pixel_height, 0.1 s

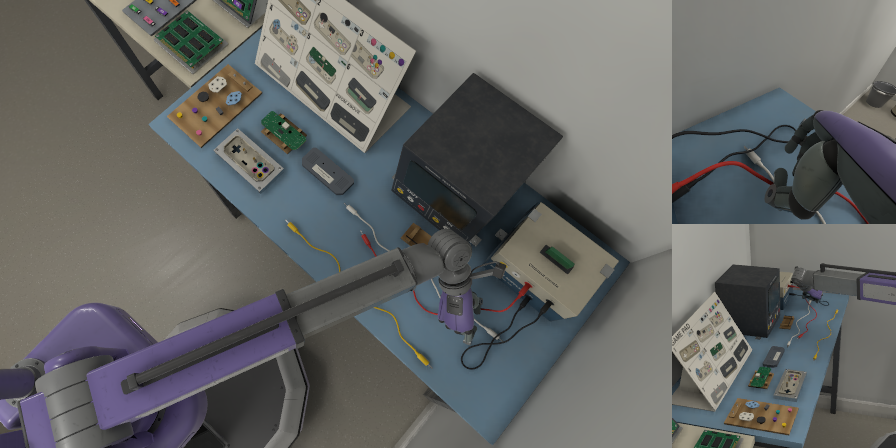R 292 1006 93, 53 85 -3, -25 12 -96, 8, tips 17 28 104, 18 67 105, 6 36 87, -8 31 78, -18 32 70. Base. Camera 1056, -2 95 30, 100 2 0

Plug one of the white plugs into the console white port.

R473320044501509502501t500500500i499500500m500500500r500500500l501500500 B500500500
